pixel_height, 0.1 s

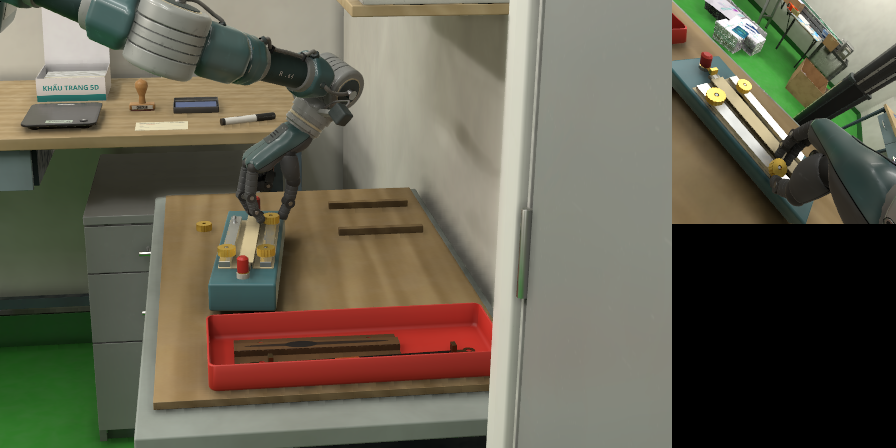R -99 540 1636, 0 100 1, -96 0 -29, 20, tips 15 28 124, 24 65 125, 6 62 125, -10 40 66, -22 40 60. Base. Camera 623, 0 32 95, 100 0 0

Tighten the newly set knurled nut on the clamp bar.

R270212082500500500484t501511497i499491499m500496498r500500498l501500498
